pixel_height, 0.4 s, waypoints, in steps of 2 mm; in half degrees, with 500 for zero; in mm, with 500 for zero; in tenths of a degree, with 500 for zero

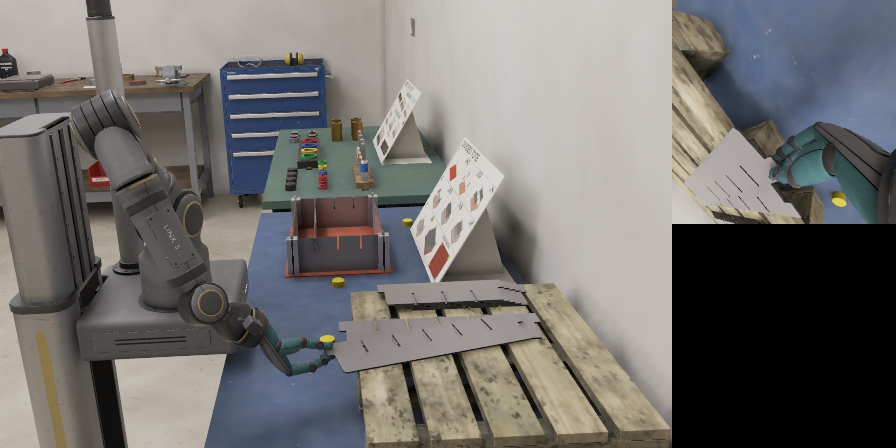R -36 560 1016, 96 0 27, 0 100 0, 1, tips 13 34 105, 20 47 106, 5 47 106. Base. Camera 1444, -1 32 95, 100 3 0

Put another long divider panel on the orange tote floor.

R325349442500500500499t501515495i499494498m500493497 B500500500
